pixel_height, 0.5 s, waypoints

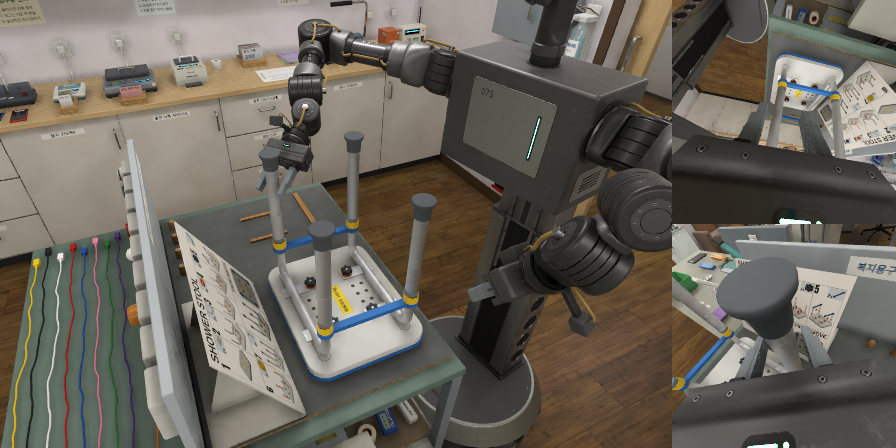R -155 553 856, -38 50 -78, -90 0 44, 48. L 247 517 497, -24 82 52, -91 0 -41, 45. Base. Camera 876, 0 61 79, 100 1 0

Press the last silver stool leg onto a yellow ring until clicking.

R286167343500500500500 L488288359500500500500 B500500500
